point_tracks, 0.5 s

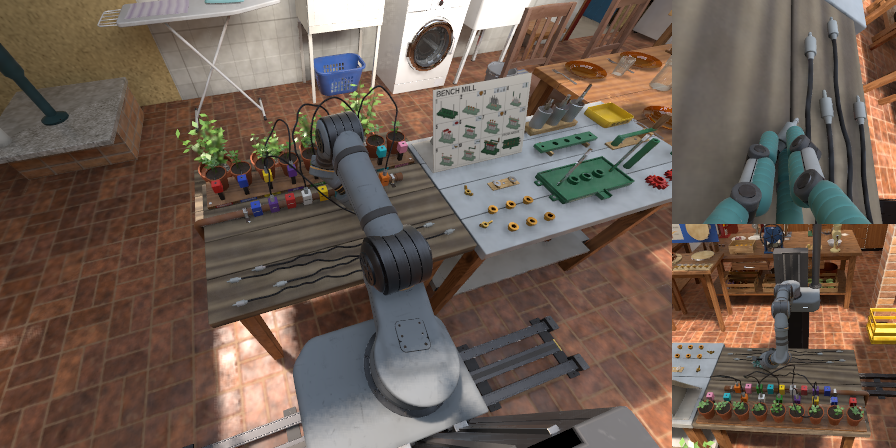R 177 -4 957, 72 56 40, 63 -29 -72, 10. Base. Head -17 54. Camera 790, 0 -59 -81
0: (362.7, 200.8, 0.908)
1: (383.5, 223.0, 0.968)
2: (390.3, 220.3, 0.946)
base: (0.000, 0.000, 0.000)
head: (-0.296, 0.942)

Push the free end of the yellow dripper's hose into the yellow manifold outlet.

0: (365.5, 185.5, 0.833)
1: (380.9, 209.6, 0.913)
2: (386.3, 209.6, 0.899)
